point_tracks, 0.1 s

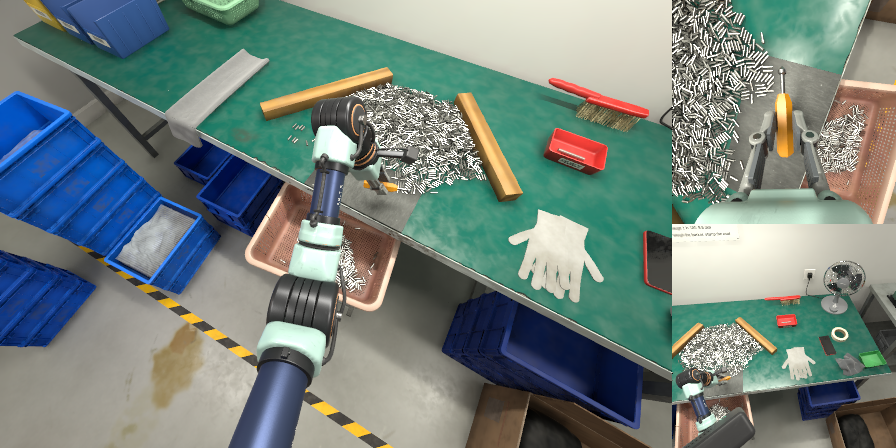R 110 -96 622, 45 31 84, -18 95 -26, 21. Base. Camera 590, 0 -44 -90
0: (363.1, 156.5, 0.521)
1: (382.3, 175.2, 0.627)
2: (379.9, 190.8, 0.617)
base: (0.000, 0.000, 0.000)

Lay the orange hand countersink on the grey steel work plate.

0: (361.5, 166.2, 0.548)
1: (379.5, 186.2, 0.651)
2: (378.4, 193.6, 0.646)
